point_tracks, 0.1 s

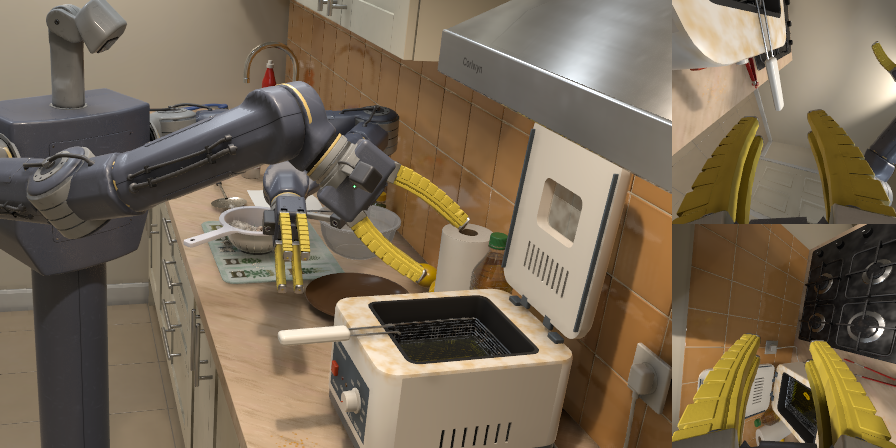R 123 27 1007, 78 62 12, -63 78 6, 61. L -73 83 1441, 10 66 -74, 15 -75 -65, 60. Camera 873, 8 -93 -36
0: (360.1, 183.7, 0.992)
1: (458.5, 219.6, 1.004)
2: (416.1, 271.6, 1.009)
10: (288.3, 224.7, 1.530)
11: (295.2, 254.0, 1.415)
12: (289.7, 287.1, 1.467)

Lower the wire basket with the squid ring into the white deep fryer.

done
